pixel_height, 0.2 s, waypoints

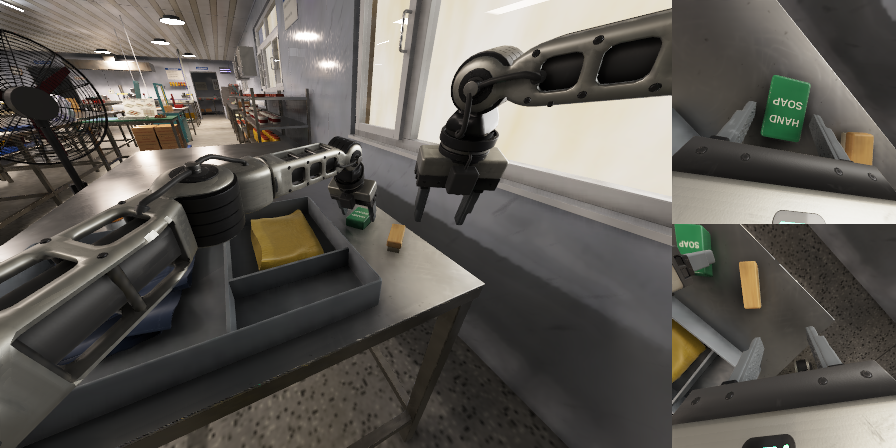R 186 189 358, 5 97 24, 98 0 -18, 60. L 63 291 564, 23 88 42, 88 0 -48, 75. Base. Head 10 30. Camera 326, 0 50 87, 100 0 0

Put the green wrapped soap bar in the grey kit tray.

L358214027500500500497
